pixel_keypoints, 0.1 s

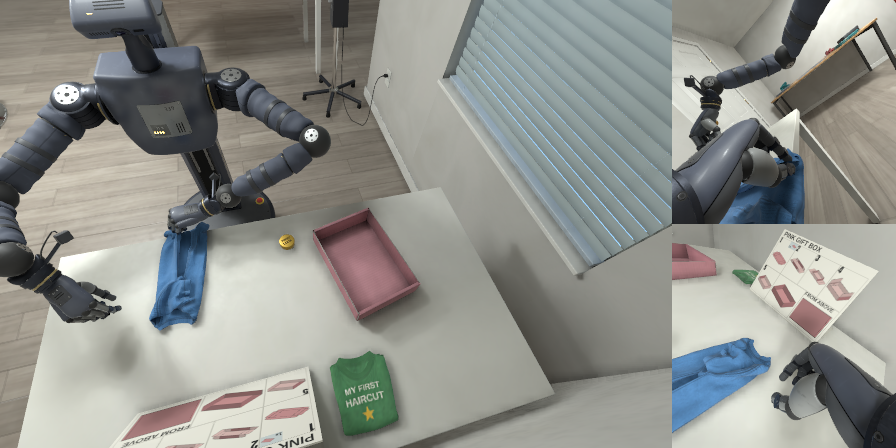R -570 202 782, 21 36 91, 66 64 -40, 9, tips 15 29 124, 15 64 125, 6 43 74, -10 40 66, -22 39 60. L -516 16 991, -53 60 60, 76 3 64, 0, tips 15 -37 125, 17 -51 126, 6 -45 64, -10 -43 56, -22 -41 51. Base. Camera 1677, 5 -53 -85

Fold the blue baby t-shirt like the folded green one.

R231606500275608502281624498t500499500i500500500m500500500r500500500l500500500 L350471501347506504336506497t500509499i498486500m500502508r500502506l501502508 B500500500
